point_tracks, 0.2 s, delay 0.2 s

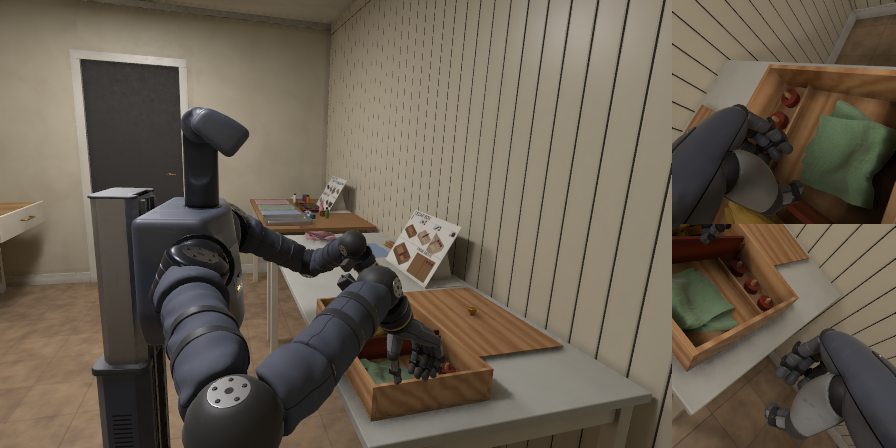R 132 279 746, -4 98 21, 79 -10 61, 29, tips 15 25 124, 21 69 125, 5 69 125, -12 69 121, -28 71 109. L 127 258 1039, -5 98 21, -94 -12 32, 30, tips 15 -24 125, 21 -69 125, 4 -69 126, -13 -70 122, -28 -72 109. Base. Camera 605, 4 -98 -21
0: (410.3, 312.3, 0.721)
1: (396.1, 376.0, 0.732)
2: (413.7, 367.6, 0.761)
3: (0.015, 0.025, 0.124)
4: (0.021, 0.069, 0.125)
5: (0.005, 0.069, 0.125)
6: (-0.012, 0.069, 0.121)
7: (-0.028, 0.071, 0.109)
10: (387.3, 278.2, 1.014)
11: (374.4, 319.9, 1.047)
12: (393.2, 323.6, 1.031)
13: (0.015, -0.024, 0.125)
14: (0.021, -0.069, 0.125)
15: (0.004, -0.069, 0.126)
16: (-0.013, -0.070, 0.122)
17: (-0.028, -0.072, 0.109)
base: (0.000, 0.000, 0.000)

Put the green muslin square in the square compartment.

0: (410.2, 312.2, 0.721)
1: (396.0, 375.9, 0.732)
2: (413.6, 367.5, 0.761)
6: (-0.013, 0.069, 0.122)
10: (403.8, 293.9, 0.985)
11: (389.4, 337.1, 1.013)
12: (409.3, 339.3, 1.007)
15: (0.004, -0.069, 0.125)
